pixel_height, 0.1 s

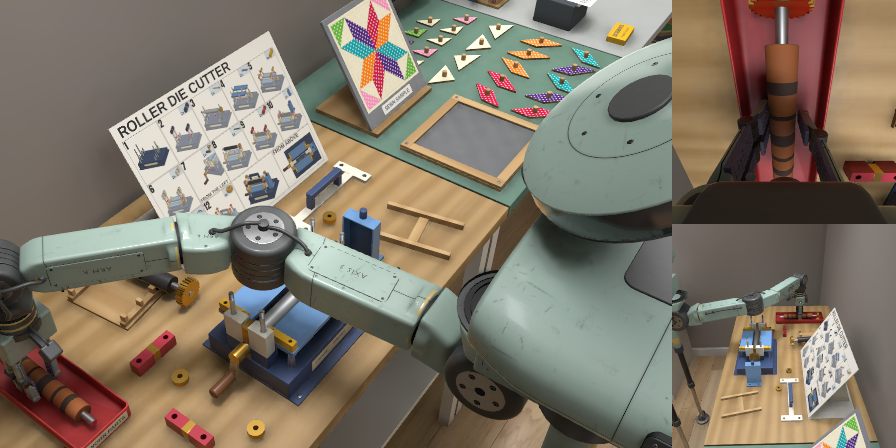R -463 992 701, -3 100 2, 59 0 81, 35. Base. Camera 1022, 0 68 73, 100 -1 0

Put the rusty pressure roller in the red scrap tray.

R038376029500500500514 B500500500
